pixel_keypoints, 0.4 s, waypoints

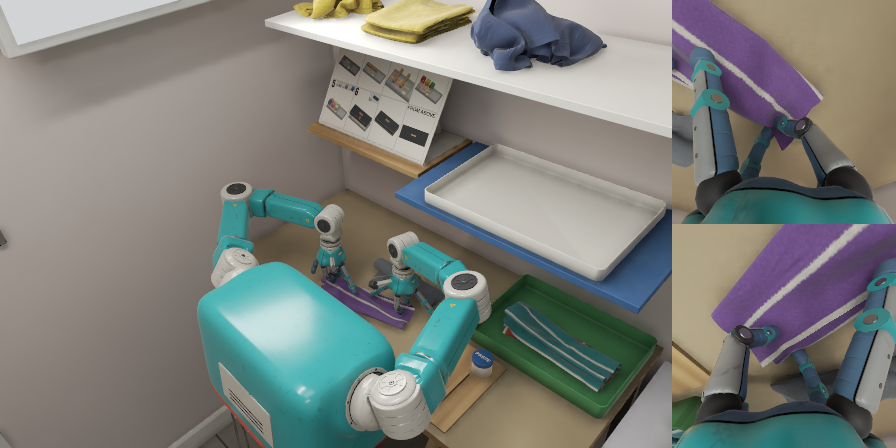R 191 239 1576, 5 84 55, 49 -50 71, 25, tips 0 -16 123, 96 0 109, 0 23 123, -96 0 109. L -12 168 1641, 3 84 54, -64 43 -64, 0, tips 0 -6 120, 85 0 117, 0 -20 121, -75 0 122. Base. Camera 1153, -8 -80 -59

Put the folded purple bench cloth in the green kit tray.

R565575499562629502566620496t500508500i500500500m500492500r499500500 L494533500494584502496581498t500489492i500500500m500519490r500500500
